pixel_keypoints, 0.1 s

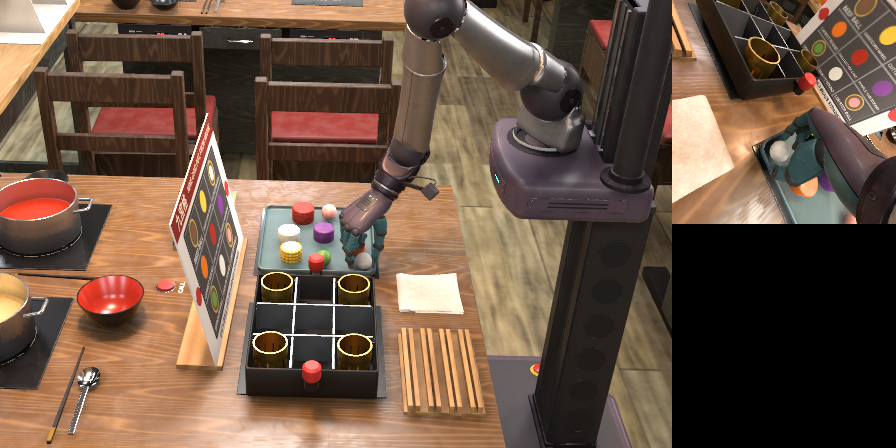R 55 68 1816, -2 84 54, -82 29 -49, 27, tips 15 18 125, 15 76 126, 6 43 74, -10 40 66, -21 39 60. Base. Camera 1060, 3 -84 -54

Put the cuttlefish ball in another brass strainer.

R528473500534545499519554501t501506500i500495500m500500500r500500499l500500500
